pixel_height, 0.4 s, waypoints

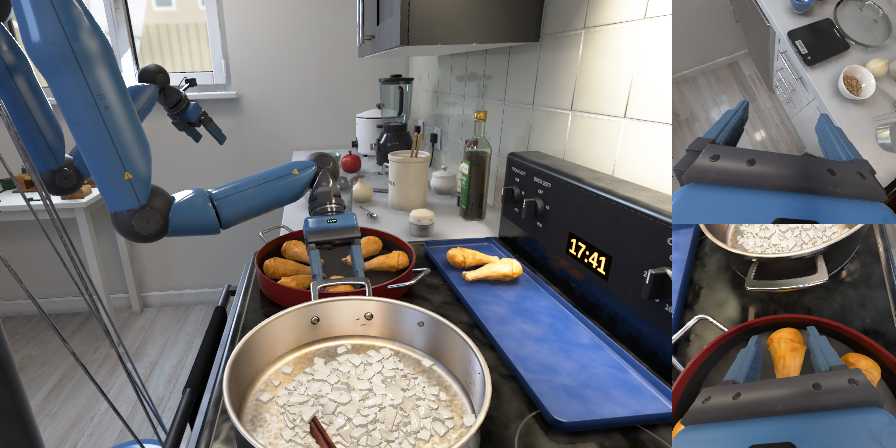R -3 344 644, 15 74 -65, -98 0 -22, 62. L -378 169 1234, 36 75 56, 84 0 -54, 94. Base. Camera 388, -1 34 94, 100 3 0

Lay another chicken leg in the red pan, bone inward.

R361259080502474502500 L208137219 B500500500
